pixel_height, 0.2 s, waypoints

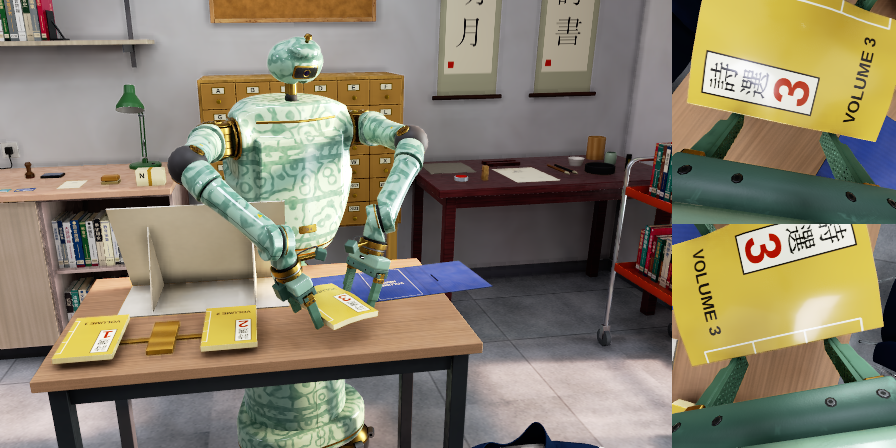R -77 609 1217, 29 94 20, 56 0 -83, 91. L 46 608 1298, -28 94 -18, -56 -1 83, 91. Base. Camera 672, 0 30 95, 100 1 0

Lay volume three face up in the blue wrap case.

R307313063500500499500 L356298064499500501500 B500500501
